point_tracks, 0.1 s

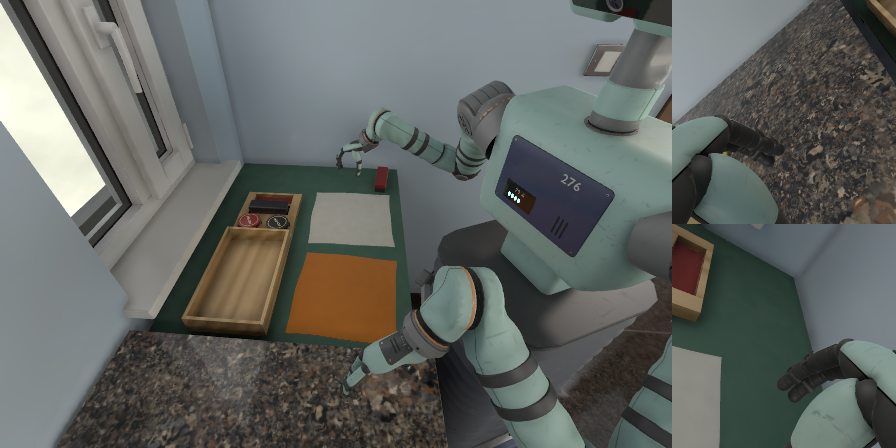R 42 -180 1059, -7 81 59, -79 -41 46, 60, tips 13 3 105, 18 75 105, 4 75 105. L 65 236 498, 1 75 66, 95 -22 24, 81, tips 13 10 103, 18 -89 104, 3 -90 105. Base. Camera 663, 0 -75 -66
0: (351.5, 133.4, 0.989)
1: (357.6, 172.7, 1.041)
2: (338.1, 164.7, 1.078)
3: (0.013, 0.003, 0.105)
4: (0.018, 0.075, 0.105)
5: (0.004, 0.075, 0.105)
10: (384.4, 335.1, 0.419)
11: (405.9, 364.4, 0.511)
12: (346.7, 386.0, 0.486)
13: (0.013, 0.010, 0.103)
14: (0.018, -0.089, 0.104)
15: (0.003, -0.090, 0.105)
base: (0.000, 0.000, 0.000)

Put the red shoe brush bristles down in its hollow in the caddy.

0: (365.7, 129.9, 1.009)
1: (372.5, 168.2, 1.062)
2: (350.8, 162.4, 1.090)
3: (0.012, 0.003, 0.104)
4: (0.018, 0.076, 0.105)
10: (384.3, 335.3, 0.419)
11: (405.7, 364.6, 0.511)
12: (346.5, 386.2, 0.486)
